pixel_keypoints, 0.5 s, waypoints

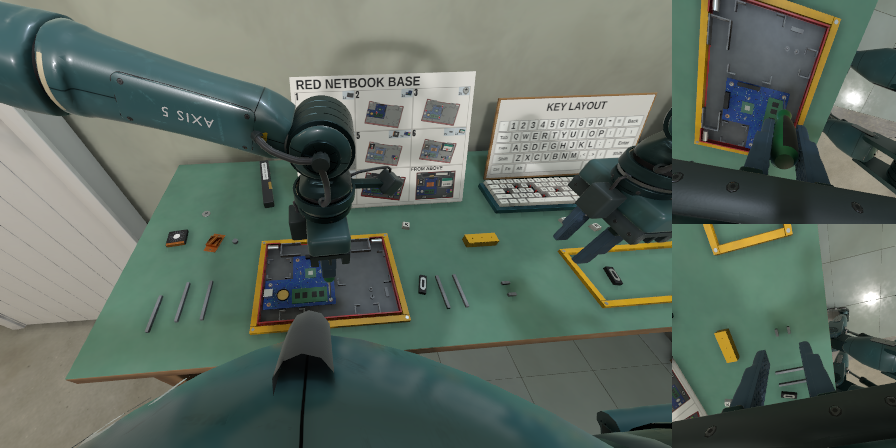R 366 32 407, 0 67 74, 9 74 -66, 34. L -13 58 407, 0 67 74, 12 74 -67, 22. Base. Head -5 48. Camera 1298, 0 -67 -74

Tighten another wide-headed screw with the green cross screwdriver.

R802438500 L489473493498558527486554466 B500500500
